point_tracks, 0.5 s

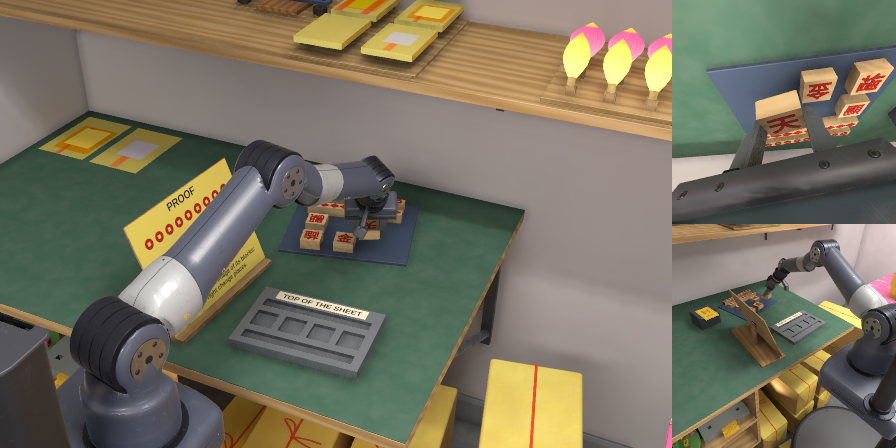R 74 1 1854, 1 42 91, -100 2 0, 45. Base. Camera 1109, 0 -84 -55
0: (369.9, 199.7, 1.745)
1: (382.6, 223.3, 1.854)
2: (353.6, 223.8, 1.854)
base: (0.000, 0.000, 0.000)

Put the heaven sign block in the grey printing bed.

0: (382.2, 209.9, 1.695)
1: (372.8, 232.7, 1.808)
2: (352.4, 241.3, 1.781)
